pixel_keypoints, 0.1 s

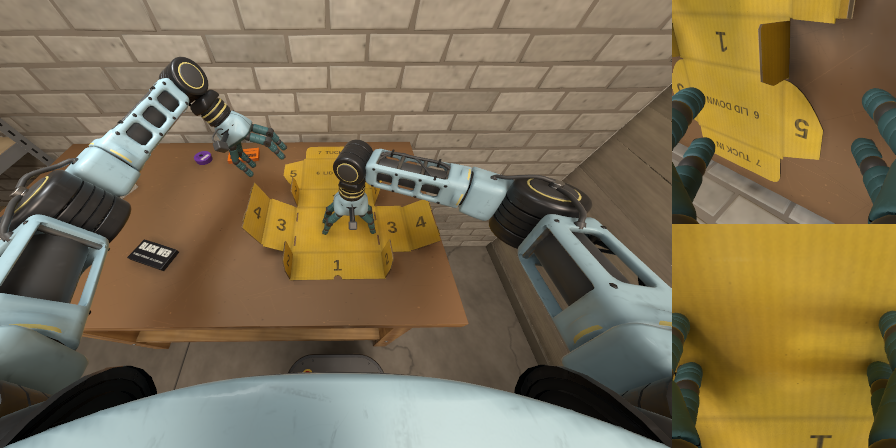R 36 3 628, 0 57 82, -100 2 -1, 112, tips 19 -66 131, 19 66 131, -19 66 131, -19 -66 131. L -190 -173 601, 50 49 71, -86 30 40, 96, tips 19 56 132, 19 -56 131, -19 -56 131, -19 56 131. Base. Head 0 55. Camera 1402, 0 -57 -82

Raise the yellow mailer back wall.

R514460513533502510490504511t500504501i500496501m500496502r500505502 L391349502415414500444390505t500497500i500500501m500504501r500496500 B500500500 E499500
